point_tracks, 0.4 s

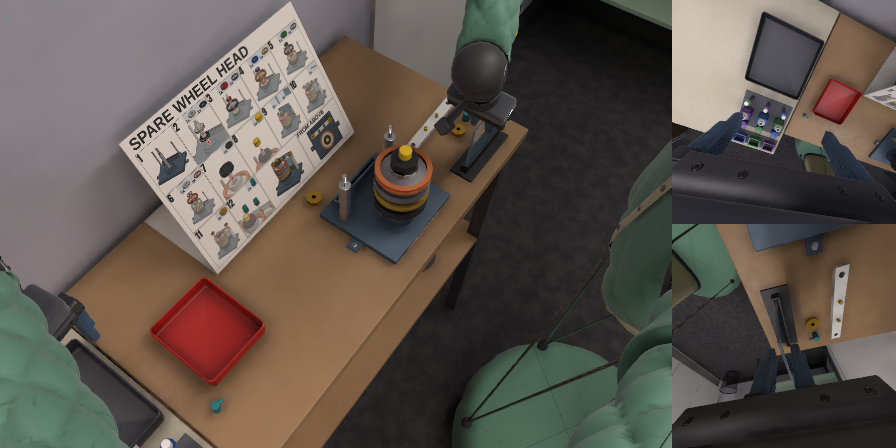R 274 -190 1205, 24 24 94, -79 -51 33, 20. L -324 174 744, 1 54 84, 47 -75 47, 110. Camera 1903, -1 -54 -84
0: (479.9, 93.9, 1.092)
1: (491.1, 126.4, 1.199)
2: (472.5, 116.6, 1.212)
10: (7.8, 333.6, 0.643)
11: (90.4, 327.8, 0.774)
12: (14.1, 424.6, 0.714)

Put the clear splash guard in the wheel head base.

0: (479.0, 97.1, 1.100)
1: (486.1, 126.9, 1.210)
2: (476.0, 121.6, 1.217)
10: (8.3, 333.2, 0.642)
11: (90.8, 327.5, 0.774)
12: (14.4, 424.3, 0.713)
